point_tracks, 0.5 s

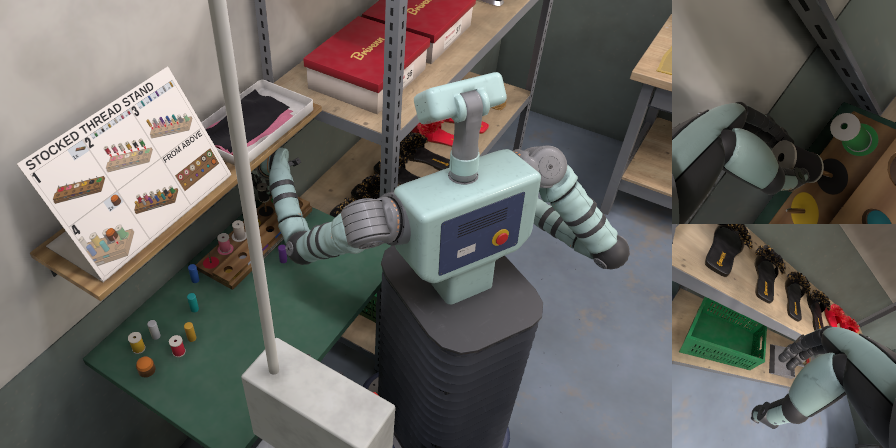R 486 9 2147, 2 71 71, -44 -63 64, 55, tips 13 5 105, 18 73 105, 3 73 106. L -226 -112 2136, 3 71 71, 69 49 -52, 28, tips 13 -19 104, 17 -58 105, 3 -60 105. Base. Camera 1544, -2 -71 -71
0: (495.9, 197.7, 2.062)
1: (497.5, 233.4, 2.123)
2: (483.4, 218.3, 2.171)
3: (0.013, 0.005, 0.105)
4: (0.018, 0.073, 0.105)
5: (0.003, 0.073, 0.106)
10: (258.3, 157.3, 2.052)
11: (267.4, 190.7, 2.124)
12: (257.6, 183.6, 2.149)
13: (0.013, -0.019, 0.104)
14: (0.017, -0.058, 0.105)
15: (0.003, -0.060, 0.105)
base: (0.000, 0.000, 0.000)

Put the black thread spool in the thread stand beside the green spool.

0: (495.9, 197.7, 2.063)
1: (497.5, 233.5, 2.123)
2: (483.3, 218.3, 2.172)
4: (0.018, 0.074, 0.105)
5: (0.003, 0.074, 0.106)
10: (258.9, 160.1, 2.059)
11: (266.5, 192.2, 2.135)
12: (259.7, 187.2, 2.152)
13: (0.015, -0.032, 0.101)
14: (0.017, -0.050, 0.103)
15: (0.003, -0.055, 0.104)
